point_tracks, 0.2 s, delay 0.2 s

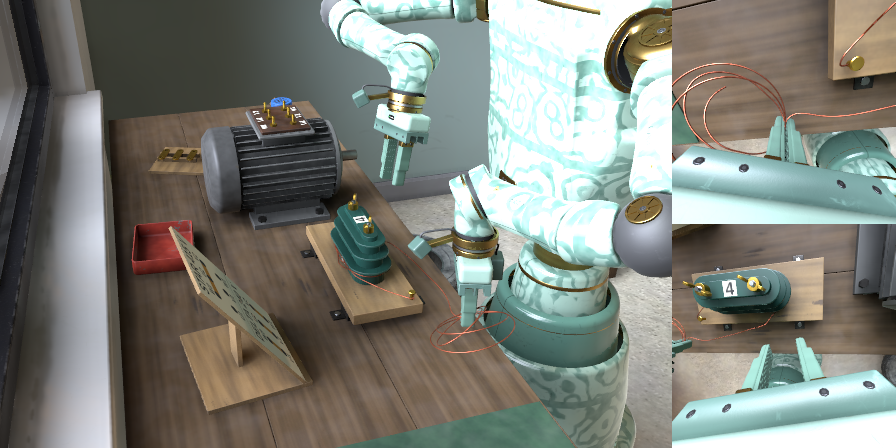R 103 -89 1296, -15 94 31, -45 -34 83, 34. L 207 146 1114, 1 90 44, 8 -44 89, 2. Base. Camera 716, 0 -87 -49
0: (403.2, 109.6, 1.260)
1: (399.2, 178.7, 1.274)
2: (384.0, 170.3, 1.319)
10: (472.5, 249.0, 1.060)
11: (466.2, 312.1, 1.124)
12: (467.4, 319.9, 1.104)
base: (0.000, 0.000, 0.000)

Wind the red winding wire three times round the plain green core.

0: (397.7, 90.1, 1.258)
1: (398.8, 159.3, 1.278)
2: (377.4, 151.9, 1.314)
10: (476.2, 253.4, 1.050)
11: (469.8, 317.0, 1.113)
12: (470.9, 325.0, 1.094)
